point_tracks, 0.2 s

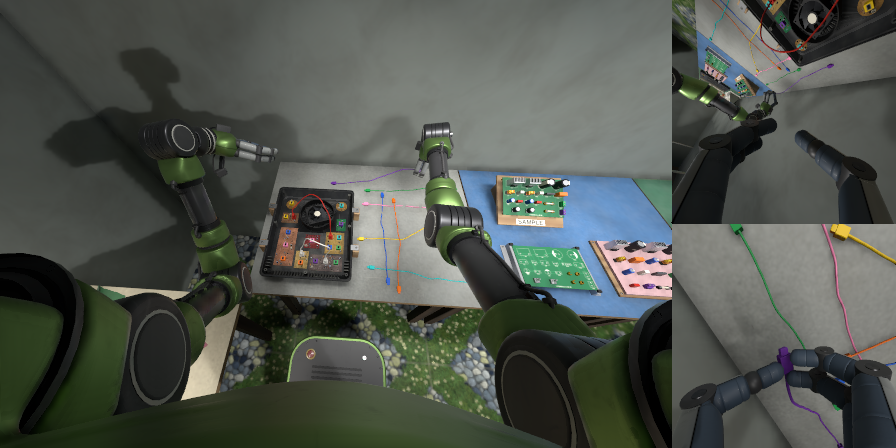R 338 -214 954, 0 52 85, -40 79 -48, 3, tips 0 -9 127, 12 14 130, -12 9 130. L -187 -199 648, 80 0 60, -53 -48 70, 27, tips 0 21 145, 12 -16 146, -12 -31 147. Base. Camera 798, 0 -52 -85
0: (428.0, 146.7, 0.851)
1: (418.8, 168.3, 0.959)
2: (417.5, 172.2, 0.948)
3: (0.000, -0.009, 0.127)
4: (0.012, 0.014, 0.130)
5: (-0.012, 0.009, 0.130)
10: (219.5, 141.9, 0.576)
11: (264.4, 148.8, 0.664)
12: (269.9, 153.2, 0.631)
13: (0.000, 0.021, 0.145)
14: (0.012, -0.016, 0.146)
15: (-0.012, -0.031, 0.147)
base: (0.000, 0.000, 0.000)

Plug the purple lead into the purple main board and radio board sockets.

0: (428.1, 146.3, 0.850)
1: (418.8, 168.3, 0.957)
2: (417.7, 171.6, 0.948)
3: (0.000, -0.007, 0.126)
4: (0.012, 0.011, 0.128)
5: (-0.012, 0.005, 0.128)
10: (219.3, 141.4, 0.575)
11: (264.4, 148.4, 0.663)
12: (269.9, 152.8, 0.630)
15: (-0.012, -0.030, 0.147)
